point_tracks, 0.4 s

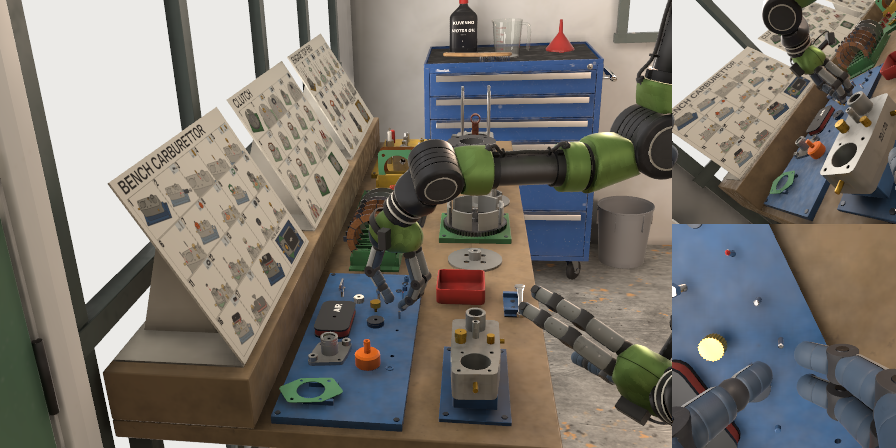R 102 120 1203, 6 93 36, 85 15 -51, 14, tips 0 -16 145, 12 15 146, -12 15 147. L 261 127 842, -57 -33 76, 55 53 64, 126, tips 0 75 145, 12 -74 147, -12 -74 147. Base. Camera 608, -6 -93 -37
0: (394.4, 228.1, 1.160)
1: (387.5, 293.4, 1.212)
2: (405.7, 297.4, 1.195)
3: (0.000, -0.016, 0.145)
4: (0.012, 0.015, 0.146)
5: (-0.012, 0.015, 0.147)
10: (653.4, 384.0, 0.752)
11: (581.2, 358.6, 0.889)
12: (537.1, 303.4, 0.795)
13: (0.000, 0.075, 0.145)
14: (0.012, -0.074, 0.147)
15: (-0.012, -0.074, 0.147)
base: (0.000, 0.000, 0.000)

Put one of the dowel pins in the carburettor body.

0: (394.3, 230.3, 1.162)
1: (387.2, 295.0, 1.215)
2: (405.4, 299.2, 1.198)
3: (0.000, -0.015, 0.145)
4: (0.012, 0.015, 0.147)
10: (653.6, 384.0, 0.752)
11: (581.5, 358.6, 0.889)
12: (537.2, 303.5, 0.795)
